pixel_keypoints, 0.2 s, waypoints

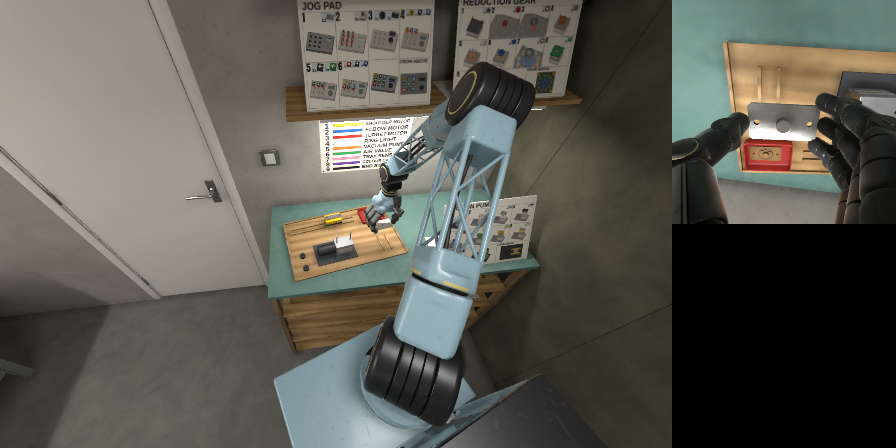R 206 -7 1168, -1 66 75, -96 21 -20, 80, tips 0 -53 176, 30 44 178, 0 50 178, -30 43 178. Camera 1916, 0 -66 -75

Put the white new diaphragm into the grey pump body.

R538465482544492482525498484t500506500i500497500m500496500r500497499
